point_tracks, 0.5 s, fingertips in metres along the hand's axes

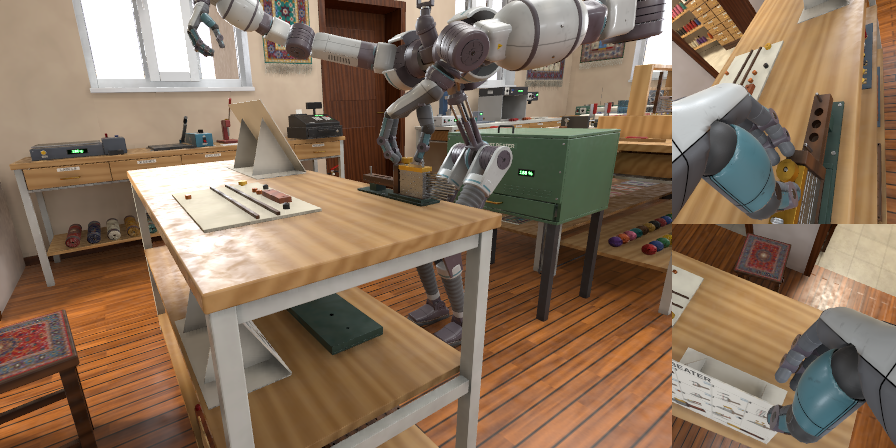R -474 -694 1472, 59 76 27, -71 64 -28, 30, tips 21 33 153, 30 83 154, 6 83 154. L 171 -165 896, 5 96 29, 92 7 -39, 31, tips 21 -33 153, 33 -84 154, 9 -84 155. Camera 1034, -4 -96 -29
0: (193.2, 18.2, 1.440)
1: (219.3, 42.9, 1.479)
2: (209.2, 49.3, 1.465)
3 thumb: (0.021, 0.033, 0.153)
4 index: (0.030, 0.083, 0.154)
5 middle: (0.006, 0.083, 0.154)
10: (407.0, 100.8, 0.861)
11: (417.4, 153.6, 0.886)
12: (396.1, 153.7, 0.906)
13 thumb: (0.021, -0.033, 0.153)
14 index: (0.033, -0.084, 0.154)
15 middle: (0.009, -0.084, 0.155)

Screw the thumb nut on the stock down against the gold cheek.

10: (408.1, 102.2, 0.862)
11: (416.7, 154.8, 0.889)
12: (399.5, 154.8, 0.906)
13 thumb: (0.021, -0.038, 0.153)
14 index: (0.033, -0.079, 0.154)
15 middle: (0.009, -0.080, 0.154)
